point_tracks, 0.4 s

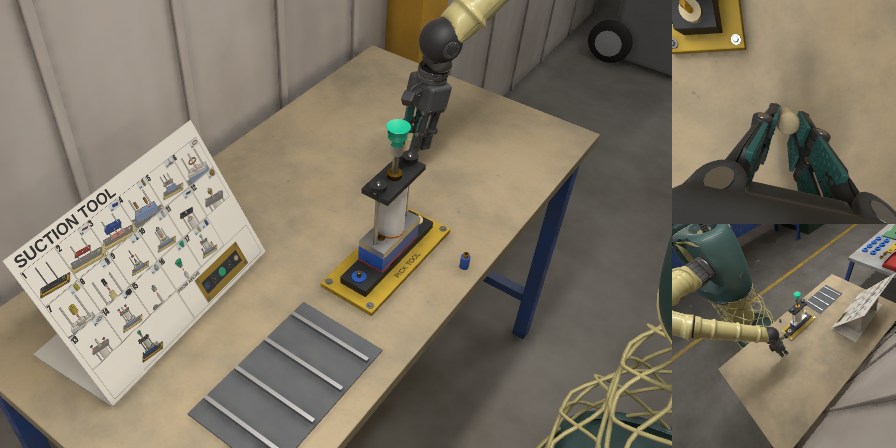R 174 -184 1589, -14 76 63, -52 -60 60, 22. Base. Camera 1058, 1 -72 -69
0: (427.5, 89.3, 1.514)
1: (420.9, 143.1, 1.577)
2: (409.4, 132.7, 1.602)
base: (0.000, 0.000, 0.000)

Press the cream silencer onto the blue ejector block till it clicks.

0: (431.1, 113.3, 1.434)
1: (423.3, 166.7, 1.502)
2: (415.9, 162.1, 1.512)
